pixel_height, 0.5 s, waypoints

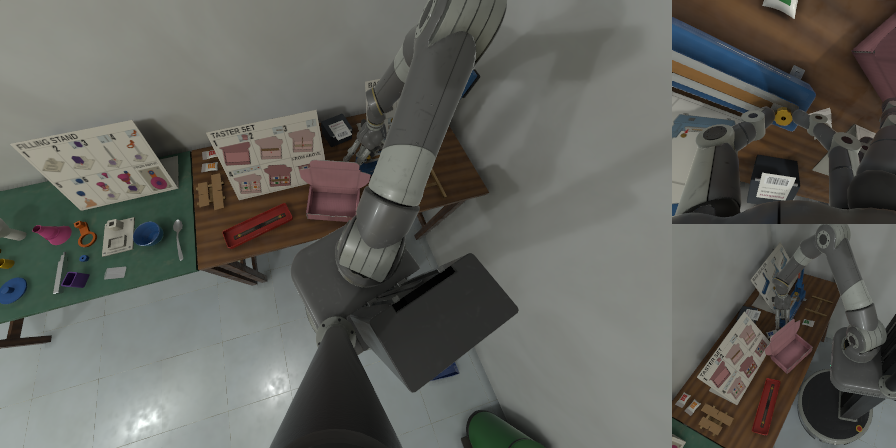R 141 809 636, 0 100 0, -79 0 -61, 22, tips 0 -24 175, 30 122 159, 0 21 177, -30 118 162. Camera 913, 0 93 36, 100 0 0

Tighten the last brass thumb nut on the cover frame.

R367155104500598500483t500511496i500488509m500484494r500492506
